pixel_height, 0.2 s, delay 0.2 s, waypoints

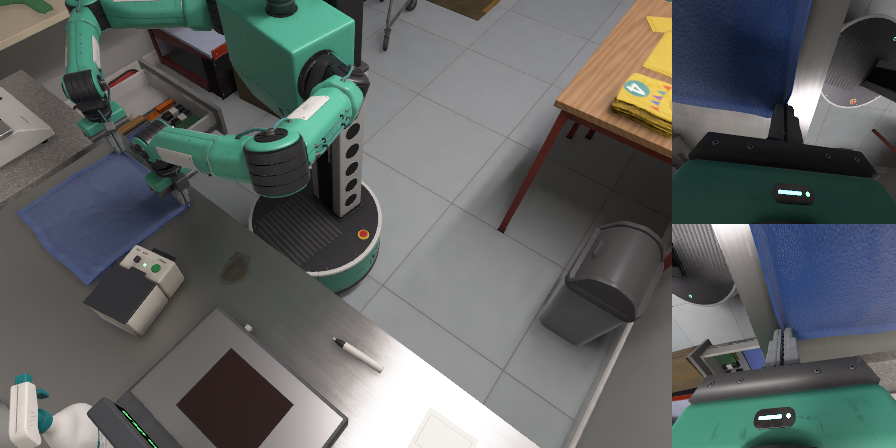R -617 902 878, -1 100 0, -66 -1 -75, 3. L -400 903 696, -1 100 0, 66 0 75, 2. Base. Camera 1229, -1 83 56, 100 1 0

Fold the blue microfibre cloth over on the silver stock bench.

R089141392501499499497 L155196391500499500498 B500500499
